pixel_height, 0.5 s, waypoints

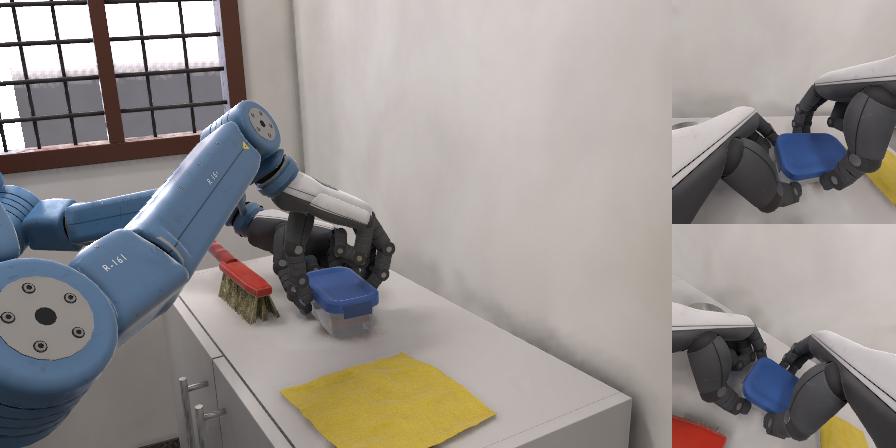R -17 355 908, 4 100 1, 93 -4 36, 80, tips 21 15 176, 34 116 178, 9 116 178, -14 60 79, -31 60 72. L -34 394 951, 28 65 -70, -93 0 -37, 39, tips 21 -25 176, 22 -107 178, 9 -64 89, -15 -61 80, -31 -59 72. Camera 417, -2 27 96, 100 6 0

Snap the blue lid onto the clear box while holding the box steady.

R338288054500500500486t503529497i498486499m499487497r500500500l501500500 L328297023500501500484t501481497i502519496m500500500r500499500l501501501
